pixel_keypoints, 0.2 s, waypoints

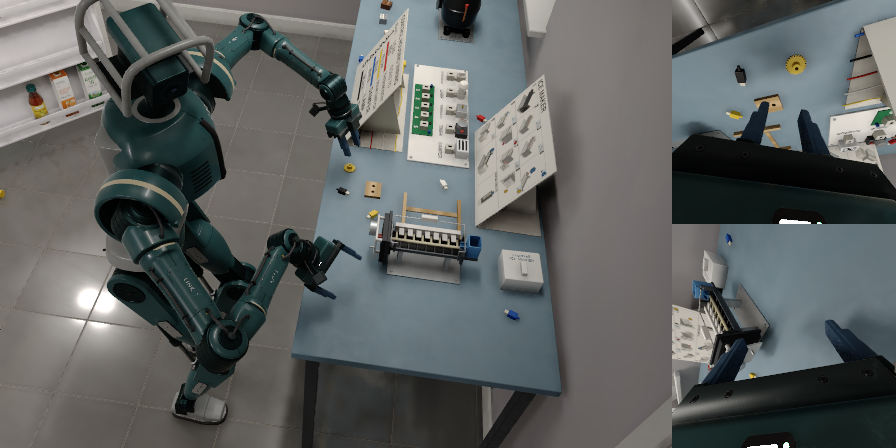R 19 128 1542, 66 40 64, -54 84 4, 106. L 47 -229 1834, 27 69 67, 57 -68 47, 40. Base. Camera 1371, 6 -64 -76

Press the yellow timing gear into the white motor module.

R474551498521546498493607499 L503335519516374520508392517 B500500500
